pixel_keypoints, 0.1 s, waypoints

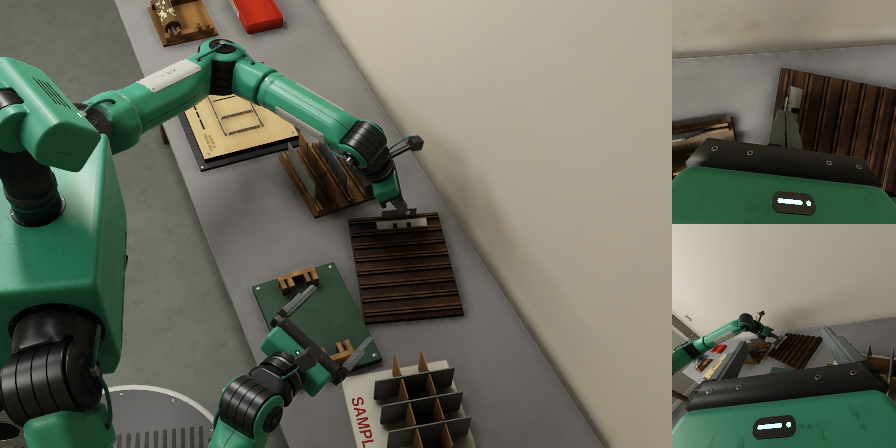R 2 149 1352, 59 -53 61, 74 66 -14, 110. L 140 -38 1836, 41 57 71, 11 74 -66, 0. Base. Camera 1399, 1 -67 -75

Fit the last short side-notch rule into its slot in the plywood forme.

R453712500470599500531682500 L542384474564441476563435474 B500501500
